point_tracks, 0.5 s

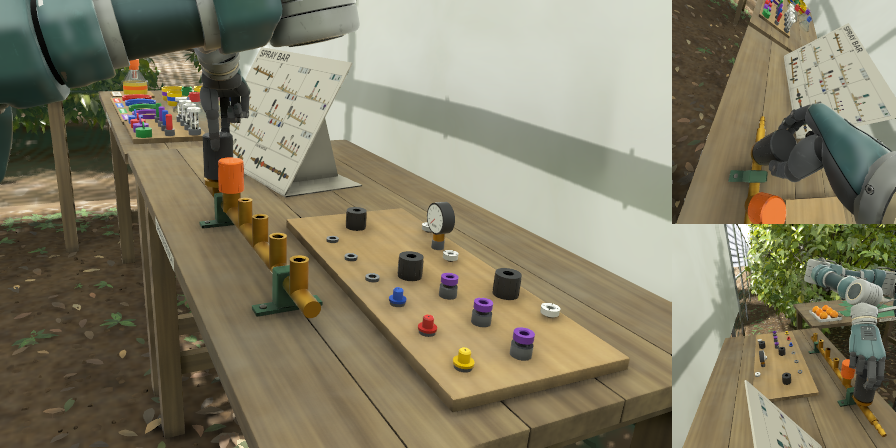R -208 -149 1042, -4 94 34, -6 -34 94, 48, tips 15 15 124, 24 78 126, 6 78 125, -10 40 66, -22 39 60. Base. Camera 369, 4 -94 -34
0: (214.5, 67.6, 1.001)
1: (214.0, 142.0, 1.010)
2: (218.9, 134.0, 1.073)
3: (0.015, 0.015, 0.124)
4: (0.024, 0.078, 0.126)
5: (0.006, 0.078, 0.125)
6: (-0.010, 0.040, 0.066)
7: (-0.022, 0.039, 0.060)
base: (0.000, 0.000, 0.000)

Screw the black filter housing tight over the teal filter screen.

0: (214.0, 67.9, 1.002)
1: (210.7, 140.9, 1.019)
2: (221.8, 135.6, 1.065)
3: (0.016, 0.036, 0.120)
4: (0.023, 0.067, 0.124)
5: (0.006, 0.068, 0.123)
6: (-0.010, 0.040, 0.063)
7: (-0.021, 0.039, 0.058)
